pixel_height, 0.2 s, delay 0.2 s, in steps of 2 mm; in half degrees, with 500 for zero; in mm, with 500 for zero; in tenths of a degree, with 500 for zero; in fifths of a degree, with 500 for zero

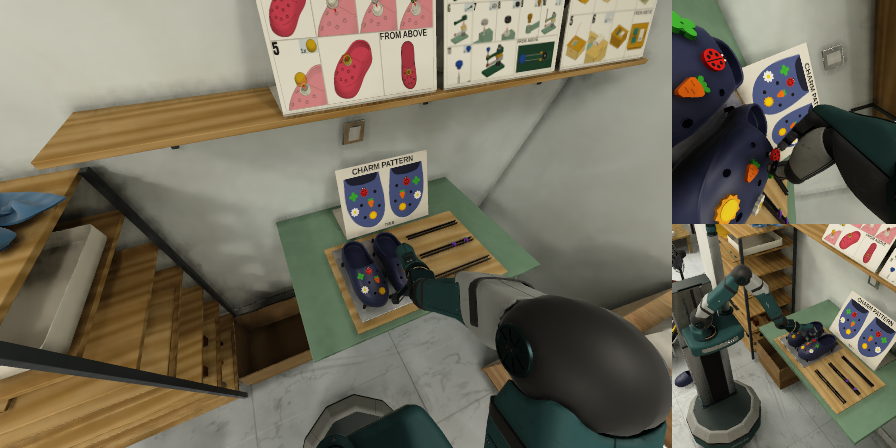R 244 665 406, 36 83 43, -31 -33 89, 11, tips 15 28 124, 15 64 126, 6 44 71. Base. Head 70 50. Camera 1618, 0 77 64, 100 0 0

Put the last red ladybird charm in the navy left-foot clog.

R405257473501498497489t500503500i500498499m500500500 B500500500
